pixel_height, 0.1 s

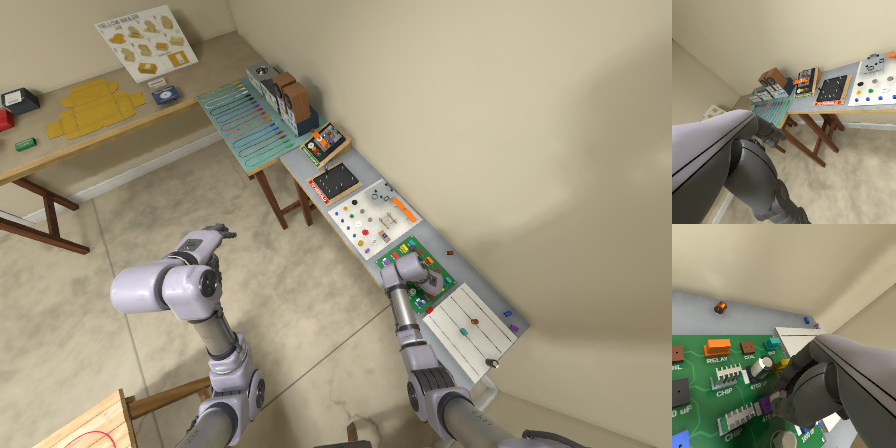R 338 873 169, 1 100 0, 97 -1 -25, 7, tips 15 36 124, 22 59 125, 5 57 125, -12 43 56, -28 40 51. L -290 557 178, -7 100 6, -5 6 -100, 96, tips 15 12 123, 26 -105 124, 5 -106 125, -16 -106 122, -40 -102 103. Base. Head -6 64. Camera 930, 0 90 43, 100 0 0

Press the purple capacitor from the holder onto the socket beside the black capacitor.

R422282055499495496493t508549466i498471485m500474484r500500501l500500500 L223254373t500500500l500500500 B500500500
